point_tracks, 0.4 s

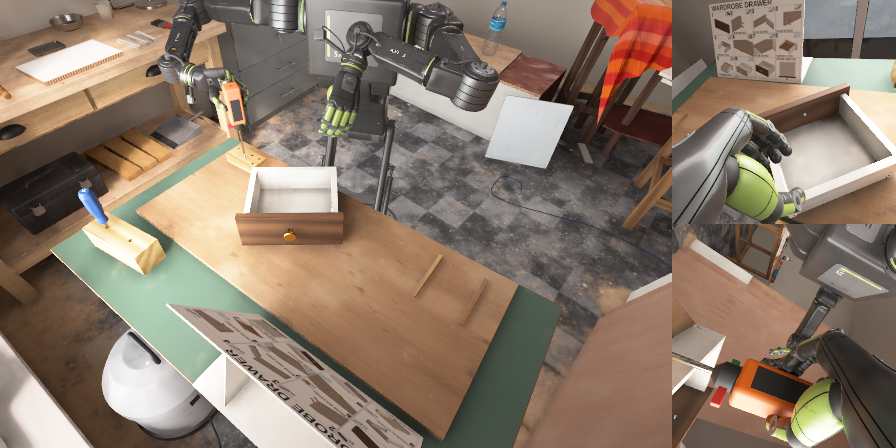R -282 -331 1020, 50 78 -39, 87 -42 28, 36, tips 12 20 124, 24 70 125, 8 72 125, -10 43 56, -22 42 51. L -31 -258 954, -43 62 66, -2 -74 68, 36, tips 15 -21 124, 21 -73 126, 4 -72 125, -12 -73 122, -28 -75 109. Base. Camera 1594, 1 -67 -74
0: (217.4, 77.0, 1.067)
1: (224.0, 107.2, 1.013)
2: (242.9, 100.7, 1.028)
3: (0.012, 0.020, 0.124)
4: (0.024, 0.070, 0.125)
5: (0.008, 0.072, 0.125)
6: (-0.010, 0.043, 0.056)
7: (-0.022, 0.042, 0.051)
10: (343.6, 83.3, 0.875)
11: (323.1, 117.6, 0.973)
12: (323.2, 129.6, 0.935)
13: (0.015, -0.021, 0.124)
14: (0.021, -0.073, 0.126)
15: (0.004, -0.072, 0.125)
16: (-0.012, -0.073, 0.122)
17: (-0.028, -0.075, 0.109)
base: (0.000, 0.000, 0.000)

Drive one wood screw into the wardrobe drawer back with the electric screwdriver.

0: (215.6, 71.5, 1.053)
1: (224.8, 100.9, 1.001)
2: (238.7, 96.0, 1.012)
3: (0.017, 0.059, 0.110)
4: (0.022, 0.051, 0.119)
5: (0.006, 0.054, 0.119)
7: (-0.021, 0.042, 0.051)
10: (343.7, 83.2, 0.875)
11: (323.1, 117.6, 0.973)
12: (323.2, 129.6, 0.935)
13: (0.015, -0.020, 0.124)
14: (0.021, -0.073, 0.125)
